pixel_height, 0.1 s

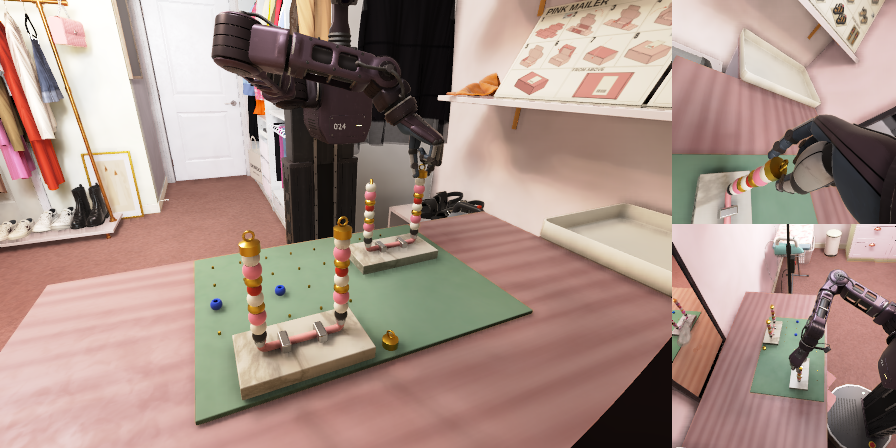R 182 172 655, 0 100 -1, 96 0 -28, 3, tips 1 28 105, 25 49 106, 6 38 63, -8 35 56, -17 33 50. Base. Camera 370, 0 41 91, 100 -1 0

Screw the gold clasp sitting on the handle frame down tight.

R421170198500500500497t509504499i494493497m500500499l500500500 B500500500
